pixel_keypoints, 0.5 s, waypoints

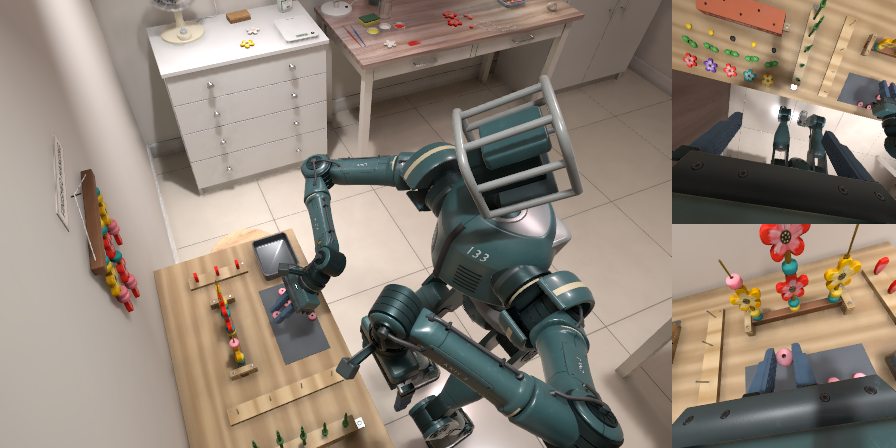R -150 229 1215, -65 67 36, -38 -70 60, 22. L 83 259 828, 0 65 76, -41 -69 59, 110. Base. Camera 1165, 0 -65 -76

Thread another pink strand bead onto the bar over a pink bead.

R443600415414656419410637417 L552672500 B500500500
